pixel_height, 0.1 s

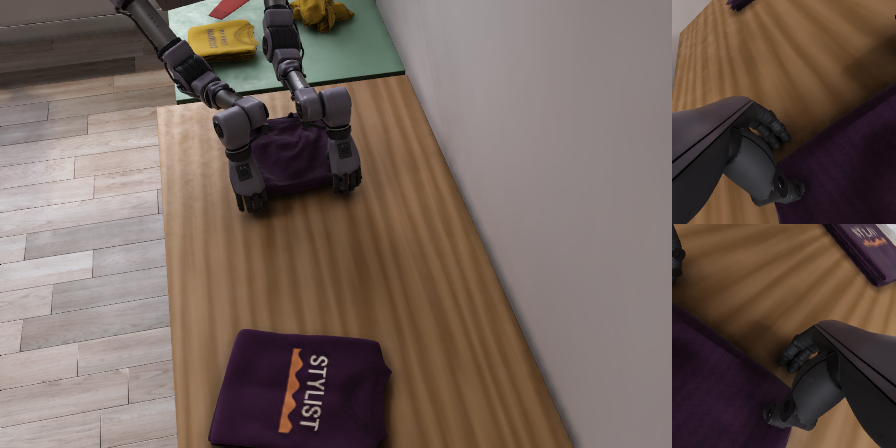R -211 1345 1285, -1 95 32, 34 30 -89, 50, tips 15 14 124, 23 79 126, 5 79 125, -14 80 122, -35 80 109. L -7 1347 1343, -7 96 26, -26 -27 93, 49, tips 15 -15 124, 23 -79 125, 5 -79 125, -14 -79 121, -35 -80 110. Base. Camera 1370, 0 75 66, 100 0 0

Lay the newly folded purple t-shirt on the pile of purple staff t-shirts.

R257194022500500500501t500500500i500500500m500500500r500500500l500500500 L335179019500500500501t500500500i500500500m500500500r500500500l500500500
